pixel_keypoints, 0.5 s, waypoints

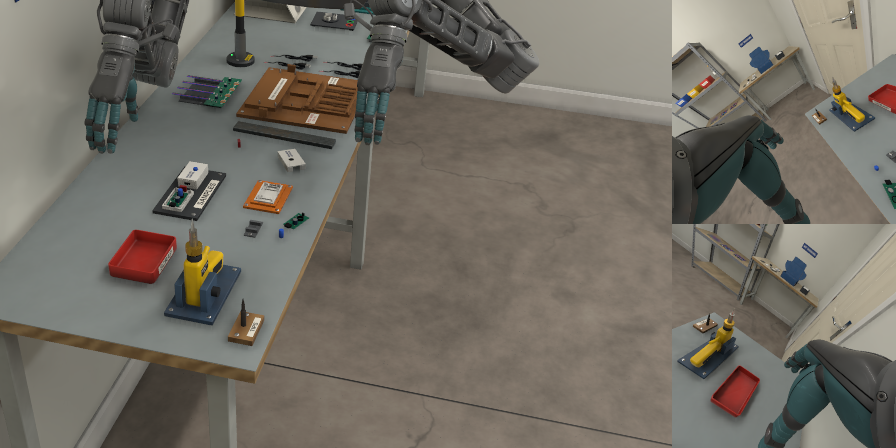R -389 -169 1659, -4 82 58, -22 56 -80, 96, tips 15 -12 123, 21 106 124, 4 106 125, -13 107 122. L 58 -186 1646, -4 82 58, 22 -56 80, 96, tips 15 12 123, 21 -106 124, 4 -106 125, -13 -107 122. Base. Camera 1869, 4 -82 -57

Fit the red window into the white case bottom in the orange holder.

R280271500298339499273384499 L536252499537323499525366499 B459501500
